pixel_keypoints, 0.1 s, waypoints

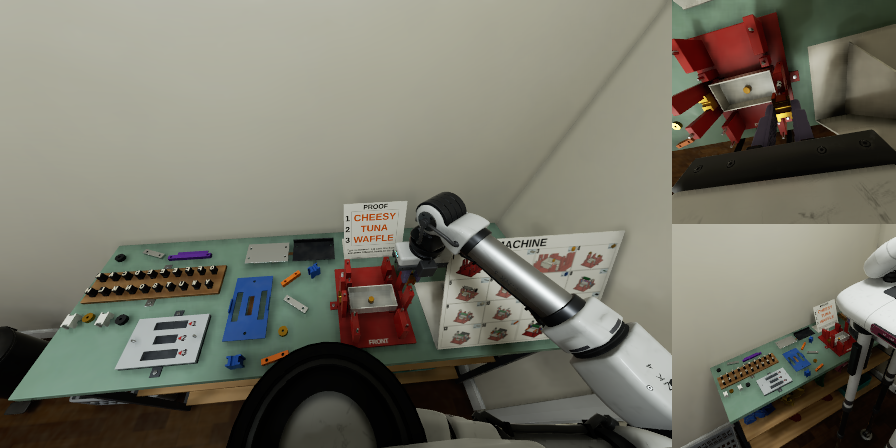R 188 134 566, 1 68 73, 100 -7 5, 21. Base. Camera 655, 0 -68 -73

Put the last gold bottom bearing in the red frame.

R585538508566580507578578507 B500500500
